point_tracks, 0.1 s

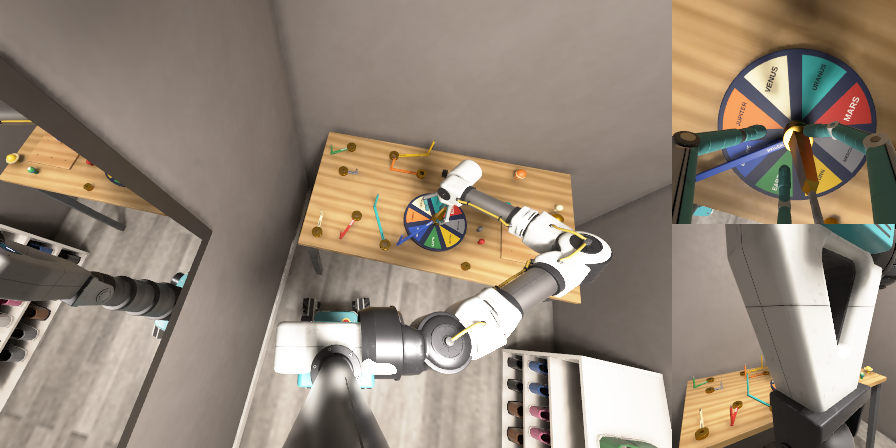R 407 -49 1169, 0 36 93, 92 37 -14, 53, tips 0 -31 199, 28 17 199, -30 18 199. Base. Camera 1927, -1 -36 -93
0: (444.6, 198.1, 1.057)
1: (425.6, 207.8, 1.174)
2: (442.9, 214.2, 1.164)
3: (0.000, -0.031, 0.199)
4: (0.028, 0.017, 0.199)
5: (-0.030, 0.018, 0.199)
base: (0.000, 0.000, 0.000)

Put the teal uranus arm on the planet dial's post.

0: (430.9, 193.2, 1.038)
1: (412.2, 206.3, 1.151)
2: (431.2, 207.4, 1.149)
3: (0.000, -0.035, 0.200)
4: (0.030, 0.018, 0.199)
5: (-0.031, 0.017, 0.199)
